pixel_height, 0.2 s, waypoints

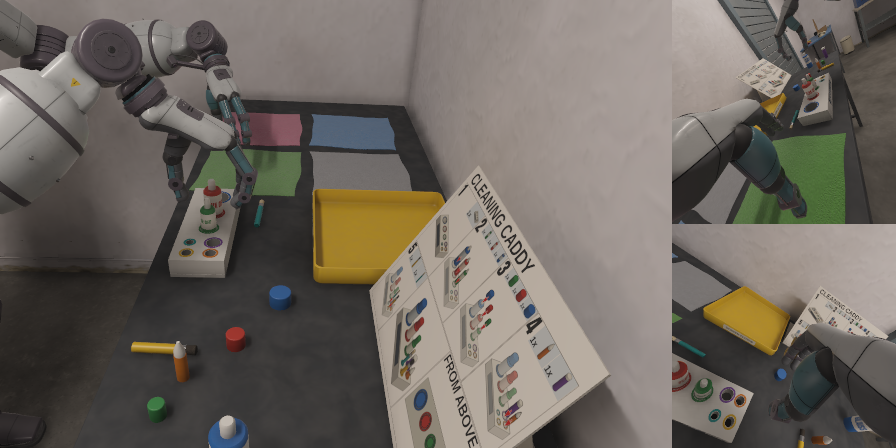R -183 419 734, 1 100 1, 100 -1 2, 70, tips 21 13 153, 30 103 155, 6 103 154. L -236 515 1189, 15 96 -22, -50 26 82, 119, tips 21 14 152, 30 -130 154, 6 -130 154. Base. Camera 611, 3 54 84, 100 -6 0

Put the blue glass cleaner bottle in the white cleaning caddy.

R210204192500500500501t500500500i500500500m500500500 L228134096500500500500 B500500500
